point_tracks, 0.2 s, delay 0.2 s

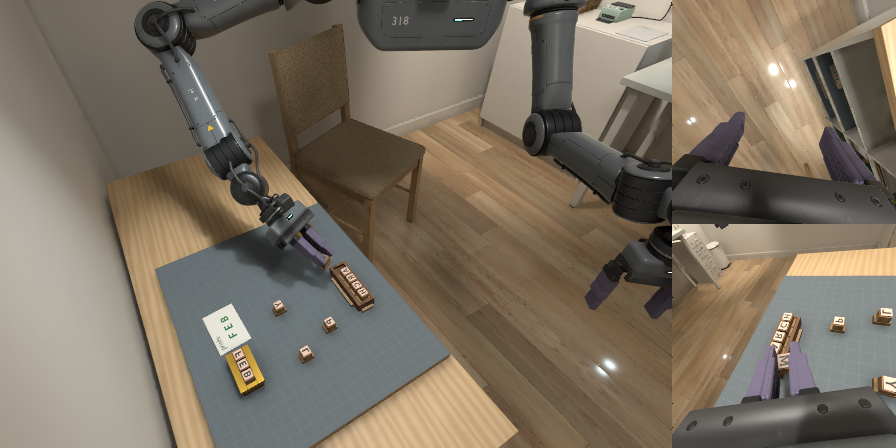R -27 68 808, 73 68 7, -54 64 -55, 17. L 503 140 669, -8 76 64, -99 -14 4, 94. Base. Camera 710, -2 -71 -70
0: (280.5, 216.6, 0.800)
1: (327.2, 249.5, 0.818)
2: (317.4, 261.3, 0.798)
10: (666.2, 254.1, 0.592)
11: (589.4, 298.1, 0.671)
12: (655.9, 307.9, 0.666)
base: (0.000, 0.000, 0.000)

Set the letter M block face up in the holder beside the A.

0: (306.6, 206.8, 0.843)
1: (340.1, 249.8, 0.826)
2: (332.5, 254.5, 0.820)
10: (666.4, 254.0, 0.592)
11: (589.7, 298.1, 0.671)
12: (656.2, 307.8, 0.666)
